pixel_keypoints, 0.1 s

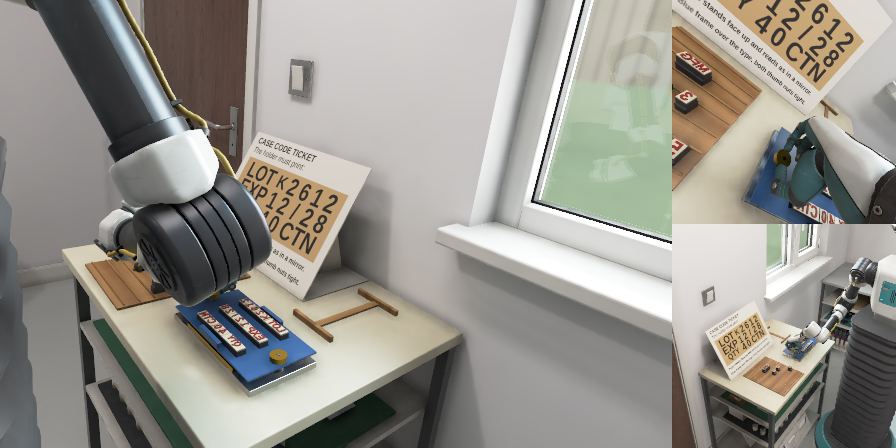R -221 133 829, -11 94 33, 74 -14 65, 11, tips 17 28 107, 18 64 108, 7 45 63, -10 43 56, -22 41 51. Base. Camera 458, 11 -94 -33

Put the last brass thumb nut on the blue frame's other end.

R379520502372613507382609498t499504498i501494497m500500501r500500500l501501500 B500500500
